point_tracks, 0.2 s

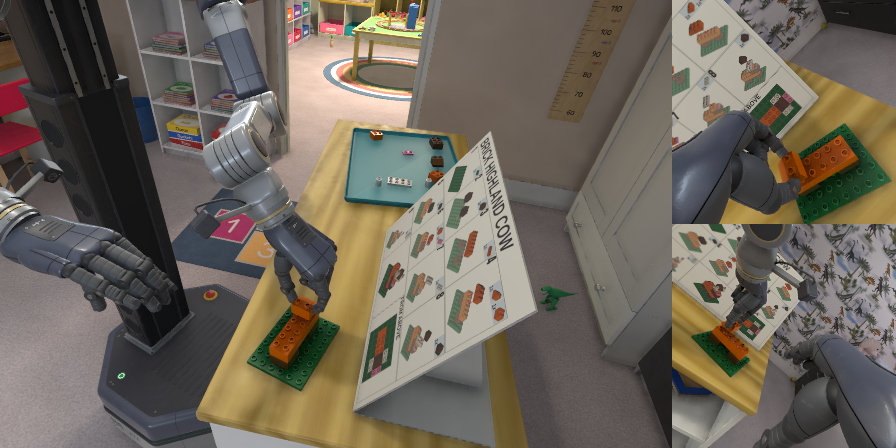R -263 92 490, 37 82 45, 91 -22 -34, 96, tips 15 -12 123, 21 106 124, 4 106 125, -13 107 122, -28 104 102. L -49 118 587, -5 80 60, -89 -31 34, 14, tips 15 -28 124, 15 -68 125, 6 -45 63, -10 -42 56, -22 -42 51. Base. Camera 1311, 6 -79 -61
0: (65.2, 218.3, 0.436)
1: (97.6, 302.3, 0.510)
2: (163.8, 288.0, 0.470)
3: (0.015, -0.012, 0.123)
4: (0.021, 0.106, 0.124)
5: (0.004, 0.106, 0.125)
6: (-0.013, 0.107, 0.122)
7: (-0.028, 0.104, 0.102)
10: (303.4, 239.5, 0.515)
11: (293.6, 296.0, 0.593)
12: (312.8, 304.5, 0.581)
13: (0.015, -0.028, 0.124)
14: (0.015, -0.068, 0.125)
15: (0.006, -0.045, 0.063)
16: (-0.010, -0.042, 0.056)
17: (-0.022, -0.042, 0.051)
base: (0.000, 0.000, 0.000)

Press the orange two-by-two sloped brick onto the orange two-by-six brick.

0: (65.6, 218.1, 0.436)
1: (97.8, 302.1, 0.510)
2: (164.1, 287.8, 0.470)
10: (303.2, 240.1, 0.516)
11: (297.2, 298.3, 0.591)
12: (308.6, 303.4, 0.584)
13: (0.017, -0.046, 0.118)
14: (0.017, -0.051, 0.120)
15: (0.006, -0.044, 0.063)
16: (-0.010, -0.043, 0.056)
17: (-0.021, -0.041, 0.052)
